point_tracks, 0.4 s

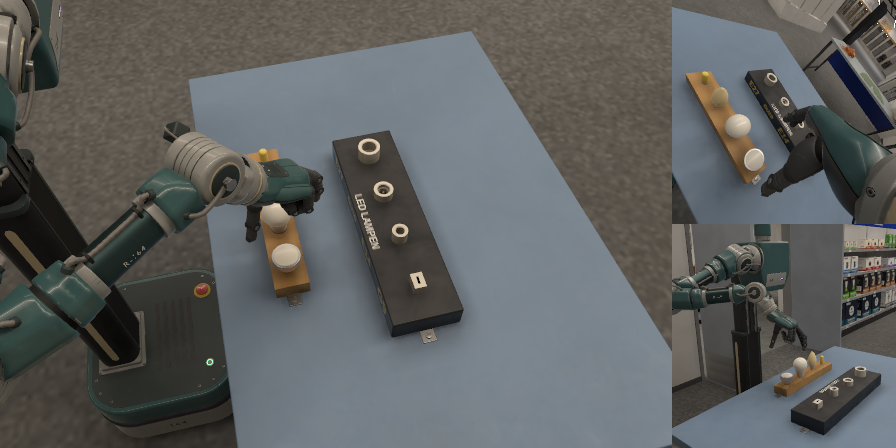R -82 -17 872, 2 59 81, 73 -56 39, 96, tips 15 -12 123, 24 105 124, 6 106 125, -10 40 66, -21 39 60. Base. Camera 874, -2 -59 -81
0: (272.4, 158.4, 0.774)
1: (251.0, 233.3, 0.849)
2: (309.6, 191.2, 0.894)
3: (0.015, -0.012, 0.123)
4: (0.024, 0.105, 0.124)
5: (0.006, 0.106, 0.125)
6: (-0.010, 0.040, 0.066)
7: (-0.021, 0.039, 0.060)
base: (0.000, 0.000, 0.000)

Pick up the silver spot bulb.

0: (272.6, 161.7, 0.781)
1: (252.9, 234.7, 0.857)
2: (308.1, 194.9, 0.899)
3: (0.015, -0.004, 0.124)
4: (0.024, 0.094, 0.125)
5: (0.006, 0.098, 0.125)
7: (-0.021, 0.039, 0.059)
